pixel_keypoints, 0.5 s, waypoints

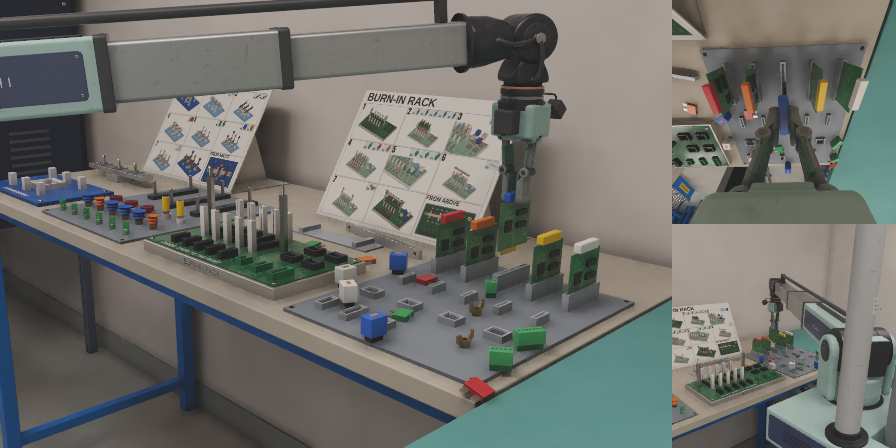R 275 -49 1159, 0 97 25, 69 18 -70, 11. Base. Camera 390, 0 -97 -25

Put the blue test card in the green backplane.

R628247511620364508630367514 B500500500
